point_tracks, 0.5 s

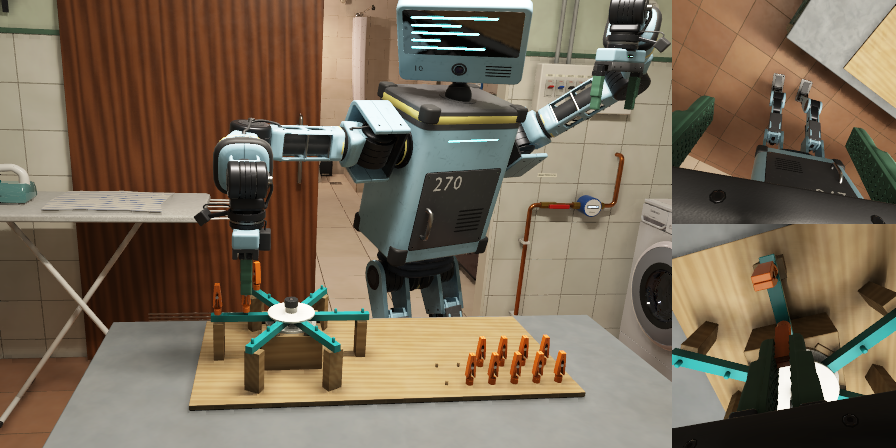R -172 120 1112, -5 96 27, -10 -27 96, 11. L 637 -275 1331, -4 96 27, -88 9 -47, 110. Base. Camera 1445, 4 -96 -27
0: (245.7, 225.4, 1.080)
1: (245.0, 288.4, 1.097)
2: (245.7, 282.4, 1.127)
10: (620.9, 48.9, 1.299)
11: (592.8, 103.2, 1.301)
12: (629.8, 103.4, 1.361)
base: (0.000, 0.000, 0.000)

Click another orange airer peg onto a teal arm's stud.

0: (245.6, 228.0, 1.080)
1: (245.1, 289.8, 1.104)
2: (245.6, 285.8, 1.123)
10: (620.8, 48.9, 1.298)
11: (592.8, 103.3, 1.300)
12: (629.8, 103.4, 1.360)
